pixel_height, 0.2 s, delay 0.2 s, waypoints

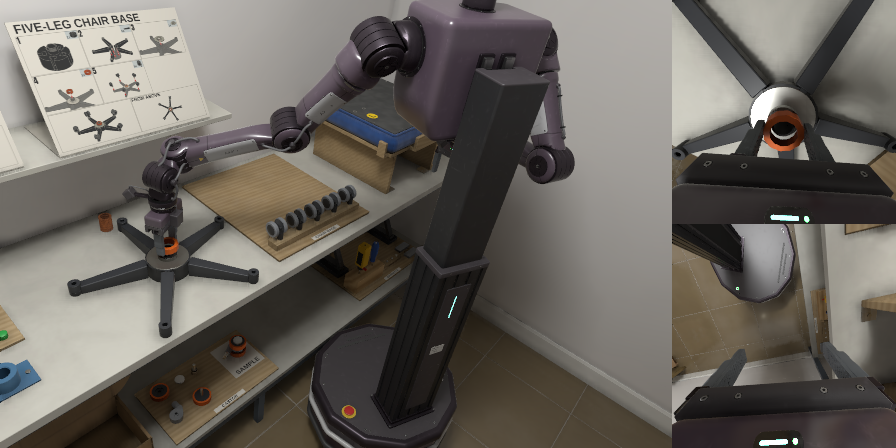R 482 785 1435, 0 100 0, -66 0 75, 110. L -343 873 1046, 0 100 0, 23 0 97, 54. Base. Camera 961, 8 58 81, 99 -13 0

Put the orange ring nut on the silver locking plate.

R448176176500499500500 L165245082500502501490 B500500500
